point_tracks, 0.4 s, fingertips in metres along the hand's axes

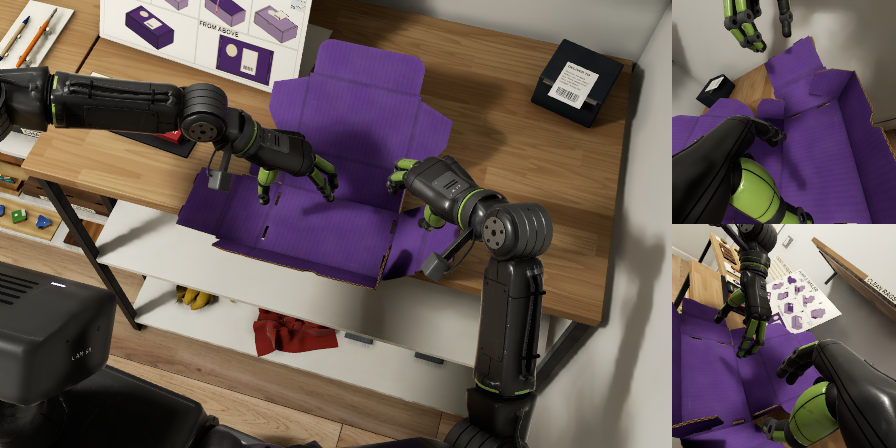R 110 -28 1045, -17 21 96, -56 -82 8, 48, tips 15 15 125, 24 78 126, 6 79 125, -10 40 66, -22 39 60. L -64 -47 1153, 7 54 84, -99 10 2, 90, tips 15 3 125, 23 -101 126, 7 -102 126, -10 -40 66, -21 -39 60. Base. Camera 1068, 1 -49 -87
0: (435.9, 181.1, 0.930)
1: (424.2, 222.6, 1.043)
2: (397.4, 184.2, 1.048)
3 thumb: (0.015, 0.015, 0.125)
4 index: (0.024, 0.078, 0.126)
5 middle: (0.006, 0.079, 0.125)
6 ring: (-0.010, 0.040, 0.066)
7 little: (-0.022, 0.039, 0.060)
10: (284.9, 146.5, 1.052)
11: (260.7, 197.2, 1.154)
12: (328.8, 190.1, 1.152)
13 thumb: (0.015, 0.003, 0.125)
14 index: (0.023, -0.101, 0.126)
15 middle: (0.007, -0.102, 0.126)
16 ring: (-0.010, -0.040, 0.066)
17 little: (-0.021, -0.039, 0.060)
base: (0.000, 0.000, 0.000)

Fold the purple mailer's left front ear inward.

0: (406.7, 166.2, 0.953)
1: (413.9, 215.5, 1.060)
2: (372.2, 182.4, 1.073)
3 thumb: (0.015, 0.009, 0.125)
4 index: (0.024, 0.084, 0.126)
5 middle: (0.007, 0.084, 0.125)
7 little: (-0.021, 0.039, 0.059)
10: (254.7, 143.8, 1.047)
11: (242.2, 205.3, 1.139)
12: (302.2, 187.2, 1.144)
13 thumb: (0.015, -0.002, 0.124)
14 index: (0.023, -0.094, 0.126)
15 middle: (0.006, -0.095, 0.125)
16 ring: (-0.010, -0.040, 0.067)
